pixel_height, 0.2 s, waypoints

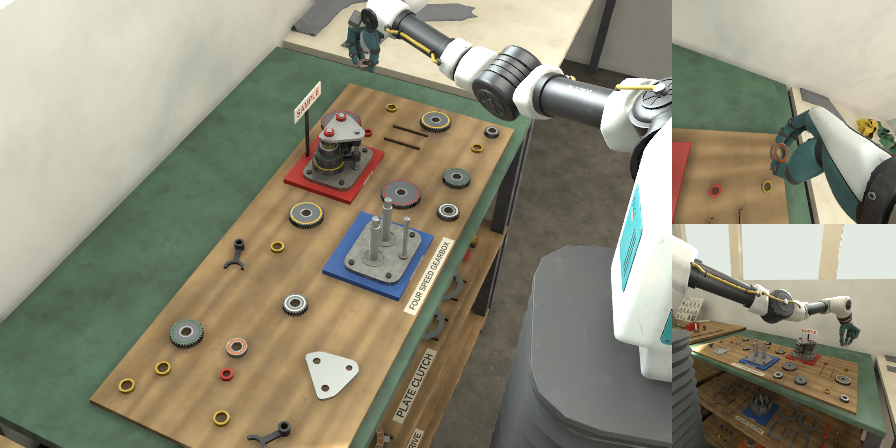R 65 933 1437, 0 100 0, -56 0 83, 28, tips 15 23 124, 24 64 126, 6 67 125, -10 42 56, -22 42 51. Camera 1074, 0 70 71, 100 -1 0

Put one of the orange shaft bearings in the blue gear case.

R361063147500496501486t501516496i498490497m500493498r500500500l501499501
